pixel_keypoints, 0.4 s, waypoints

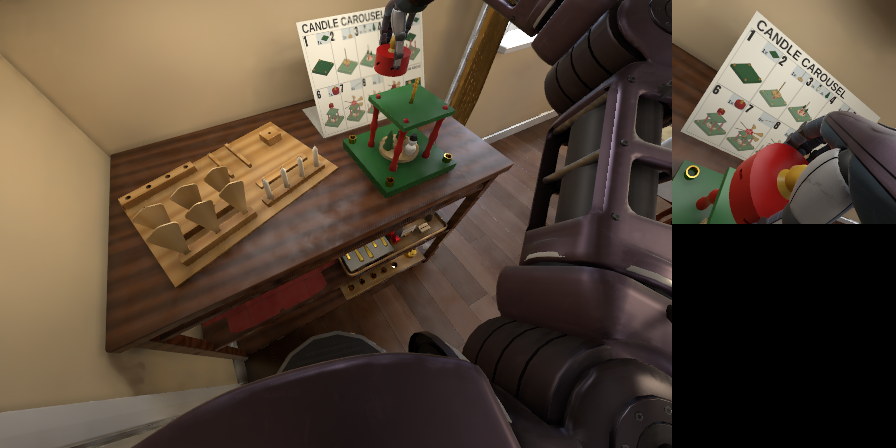R 115 -356 480, 1 54 84, -19 -82 53, 66, tips 12 0 104, 18 77 105, 3 79 105, -11 75 102, -23 75 92. Base. Camera 484, 0 -54 -84

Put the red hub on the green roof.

R604136513589262519576241502t501515501i500492501m500496500r500498500l500500500 B500500500
